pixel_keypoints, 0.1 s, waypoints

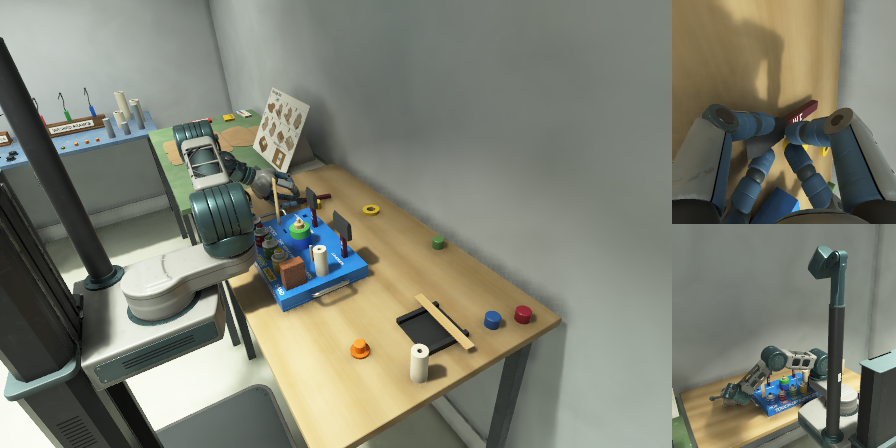R -143 -98 1376, 82 34 46, 54 -21 -82, 21, tips 0 -26 158, 15 0 153, 0 14 152, -27 0 158. Base. Camera 676, -8 -84 -53

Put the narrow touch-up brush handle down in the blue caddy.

R425422486455445482459441490t500509497i501500500m500500501r514500495 B500500500
